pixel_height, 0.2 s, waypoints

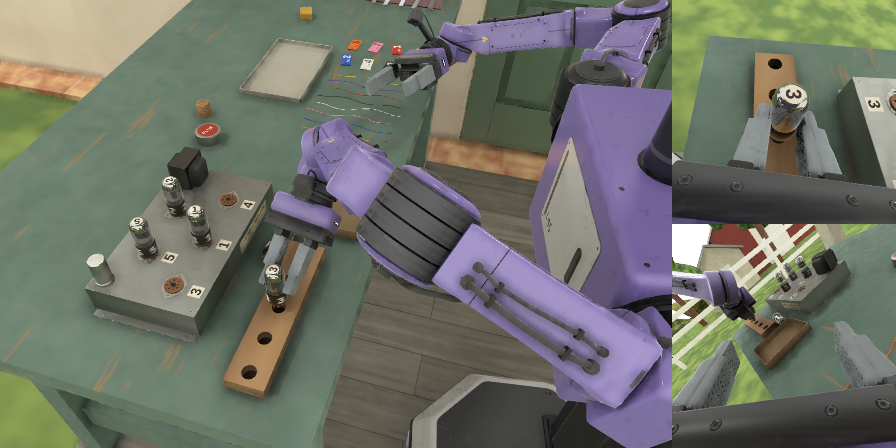R 101 573 919, -71 7 -70, -62 41 67, 94. L -85 625 487, -36 58 -73, -89 0 45, 28. Camera 697, 0 72 69, 100 0 0

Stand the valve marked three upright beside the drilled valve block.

R389086124 L278281072499500501472
